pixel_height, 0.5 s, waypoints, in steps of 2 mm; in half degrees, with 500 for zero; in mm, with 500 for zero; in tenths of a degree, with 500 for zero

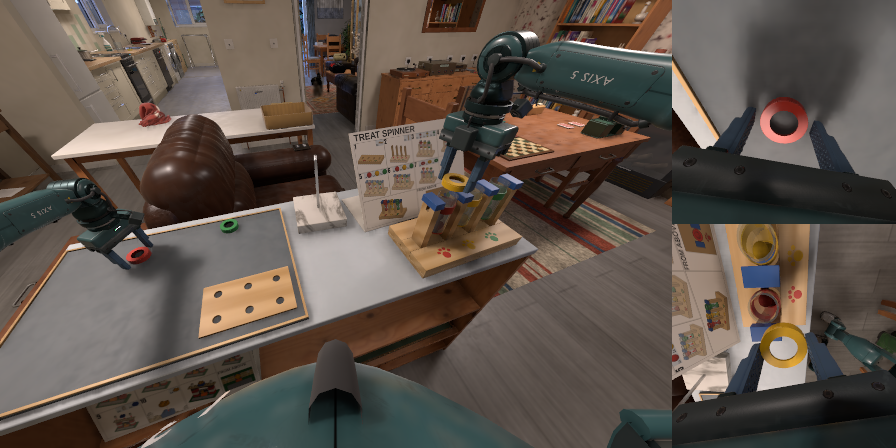R 255 250 414, 0 100 0, 53 0 -85, 52. L -559 485 408, 1 100 3, -19 3 -98, 68. Base. Camera 1346, 0 67 74, 100 0 0

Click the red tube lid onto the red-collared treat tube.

R455179548500500500490 L136254430500500500460 B500500500
